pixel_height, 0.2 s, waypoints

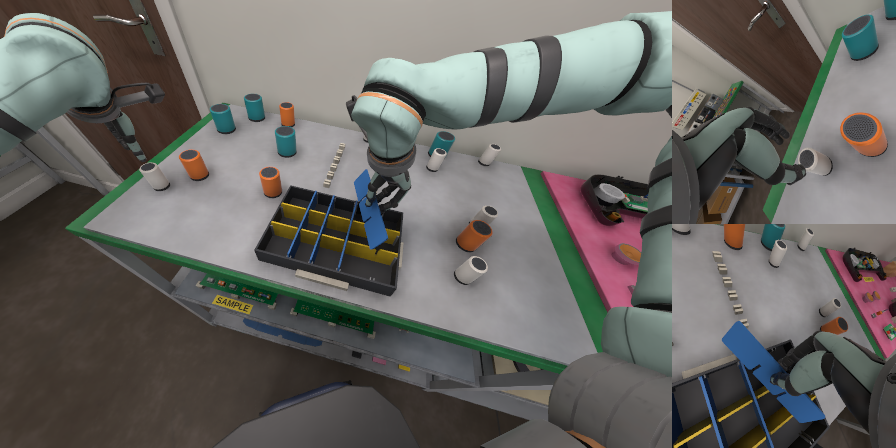R 96 311 290, -35 94 1, 91 34 22, 0, tips 13 34 103, 18 43 106, 1 43 105. L -378 300 390, 0 100 0, 71 0 -70, 42, tips 12 -12 104, 18 -67 105, 4 -67 105. Base. Head -17 38. Camera 413, 6 80 60, 100 -8 0

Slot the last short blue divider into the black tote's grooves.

R375209101496516505500t501527485i498478488m503491495 L135148113500500500501t500500500i500500500m500500500 B500500500
